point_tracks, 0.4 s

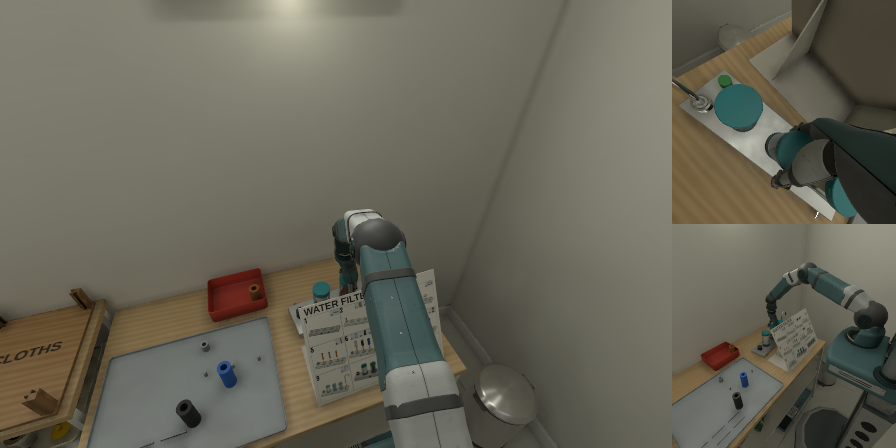R 29 179 1071, -23 28 93, 30 93 -20, 75, tips 10 36 126, 23 125 115, 3 128 120. Base. Camera 940, 0 -78 -62
0: (352.6, 268.7, 0.959)
1: (339.0, 260.5, 1.081)
2: (347.3, 286.3, 1.062)
3: (0.010, 0.036, 0.126)
4: (0.023, 0.125, 0.115)
5: (0.003, 0.128, 0.120)
base: (0.000, 0.000, 0.000)

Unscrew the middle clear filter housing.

0: (356.5, 266.3, 0.966)
1: (332.7, 263.7, 1.068)
2: (347.4, 285.2, 1.063)
3: (0.009, 0.037, 0.126)
4: (0.023, 0.121, 0.117)
5: (0.004, 0.128, 0.120)
